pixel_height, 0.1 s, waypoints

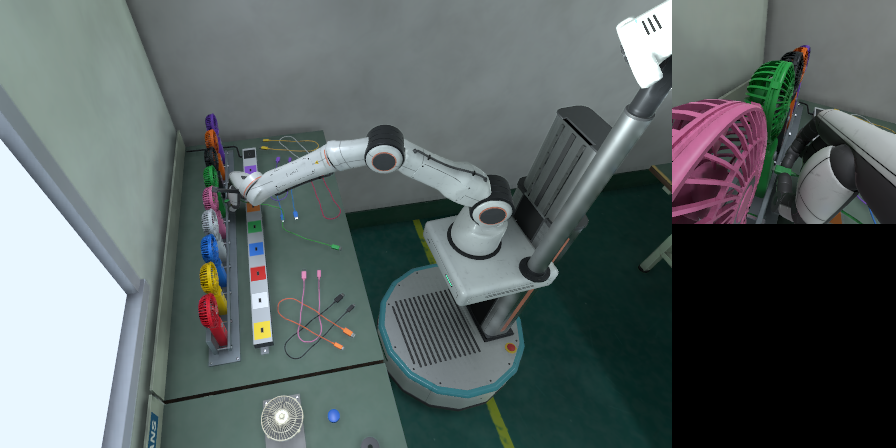R -397 1077 993, -44 90 2, -14 -9 99, 0, tips 23 54 153, 26 81 157, 9 64 89, -15 61 79, -31 59 72. Base. Camera 1137, -1 77 64, 100 1 0

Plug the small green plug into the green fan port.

R227203061498500500501t505522489i505476484m500500501r500500501l500500500 B500500500
